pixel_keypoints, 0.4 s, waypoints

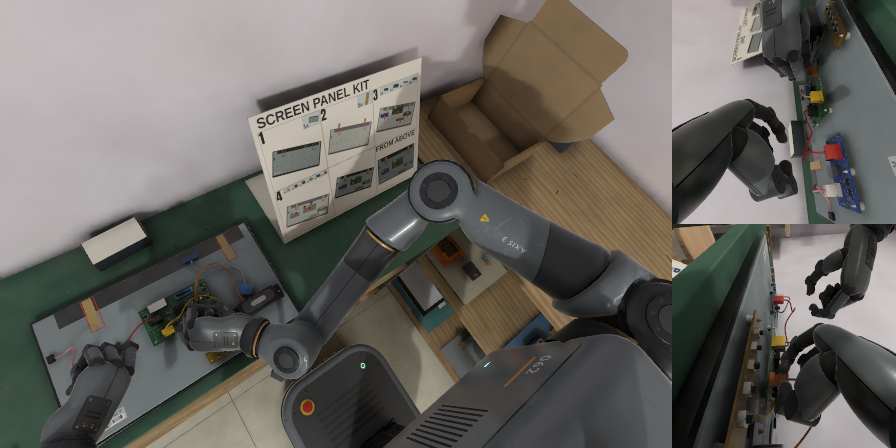R -265 167 646, -57 -36 74, -82 13 -56, 3, tips 15 31 107, 25 56 110, 6 45 64, -14 42 57. L -380 219 533, -68 -21 71, -54 80 -27, 12, tips 17 -26 108, 26 -67 109, 6 -43 75, -13 -40 67. Base. Camera 733, 18 -42 -89

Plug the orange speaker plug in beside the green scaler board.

R383685510368626506358629511t505516494i499483488m500500500r500500501 L277770501253718500270687503t500500500i500500501m500500500r500500500
